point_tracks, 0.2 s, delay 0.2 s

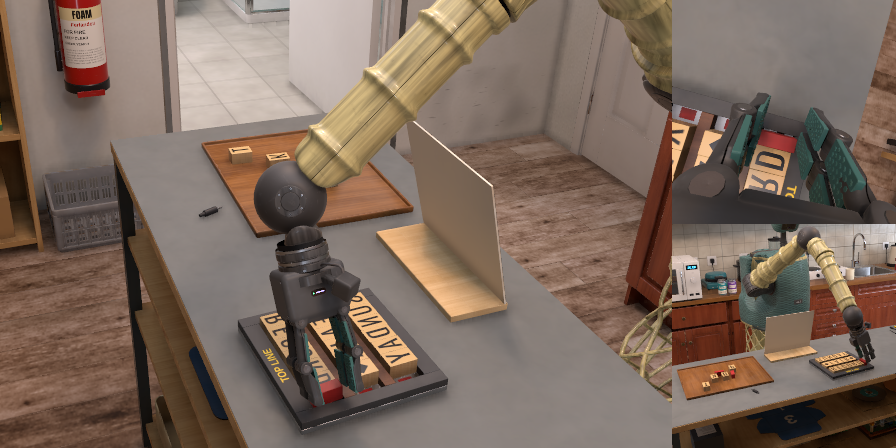R -8 192 1032, 20 97 15, -90 24 -36, 41. Base. Camera 752, 4 -86 -51
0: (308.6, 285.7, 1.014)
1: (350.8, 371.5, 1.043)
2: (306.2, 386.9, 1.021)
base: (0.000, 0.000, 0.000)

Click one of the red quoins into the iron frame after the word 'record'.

0: (316.8, 288.1, 1.022)
1: (349.8, 376.9, 1.048)
2: (312.7, 387.8, 1.028)
